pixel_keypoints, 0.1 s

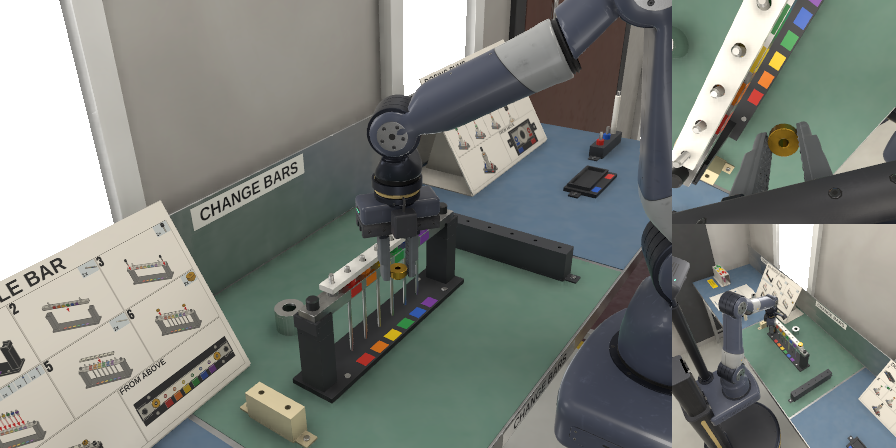R 92 67 991, 5 88 48, 98 -14 14, 27. Base. Camera 712, -6 -88 -47

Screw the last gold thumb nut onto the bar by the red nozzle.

R524437482520552481533545484
